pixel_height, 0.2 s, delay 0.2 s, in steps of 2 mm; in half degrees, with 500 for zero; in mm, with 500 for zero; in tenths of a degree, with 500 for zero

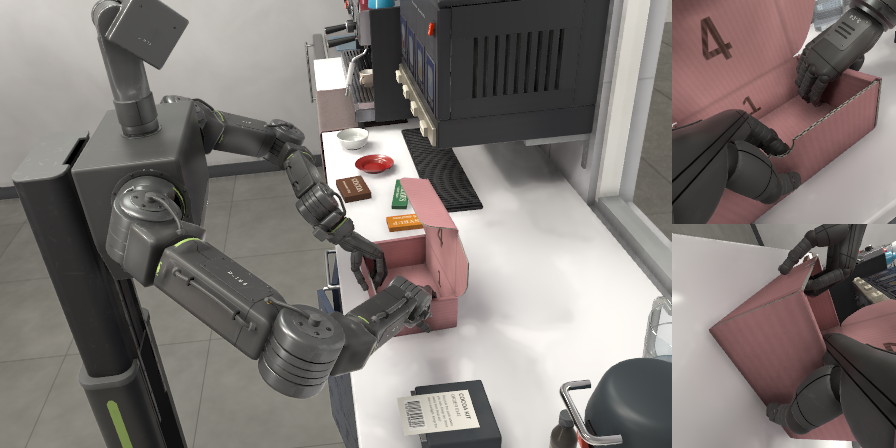R 105 824 971, 39 91 16, -13 -11 99, 16, tips 11 26 104, 16 54 104, 3 55 104, -10 55 102, -23 54 92. L 4 799 1073, 0 94 -34, -100 1 2, 5, tips 13 -31 104, 18 -49 105, 7 -48 105, -12 -46 103, -24 -46 92. Base. Camera 1725, -4 51 86, 100 8 0

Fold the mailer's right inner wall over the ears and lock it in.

R425322447512500500533t502483500i501514501m500514501r500514500l501515500 L375260492520515489529t499515500i500486500m497485500r501482499l501480500 B500500500
